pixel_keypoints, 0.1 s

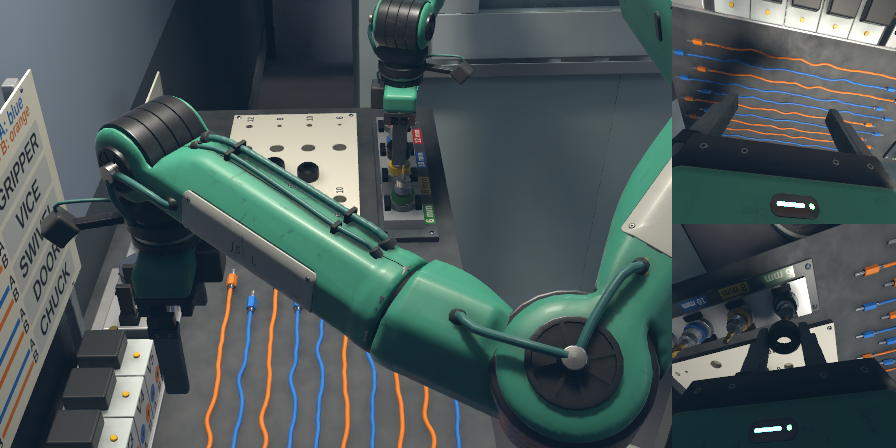R 100 -117 1323, 2 81 58, -11 58 -81, 36. L -144 107 812, 3 81 59, 1 -59 81, 110. Base. Camera 1676, -2 -81 -59

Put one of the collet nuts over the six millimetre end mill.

R567287497560380493569401501 L333515500 B500500500
